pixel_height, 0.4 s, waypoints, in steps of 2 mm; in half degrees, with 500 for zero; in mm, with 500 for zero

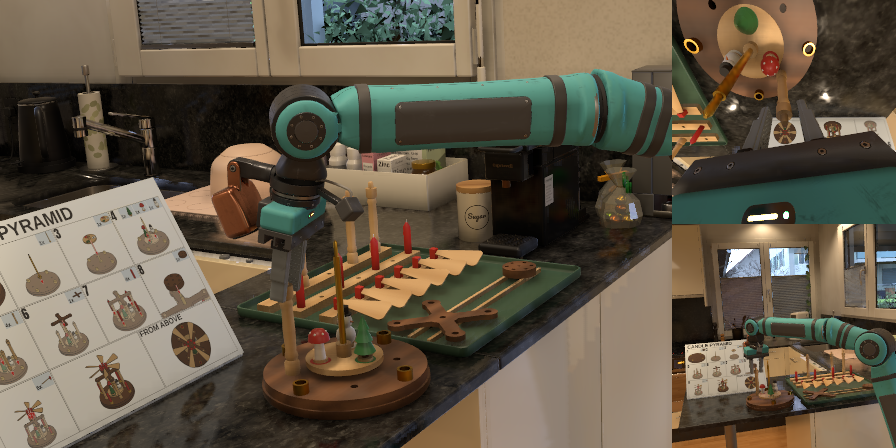R -98 408 1275, -19 98 8, -36 0 -93, 36. Camera 1469, -2 25 97, 100 8 0

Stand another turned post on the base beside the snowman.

R285253553501501500500
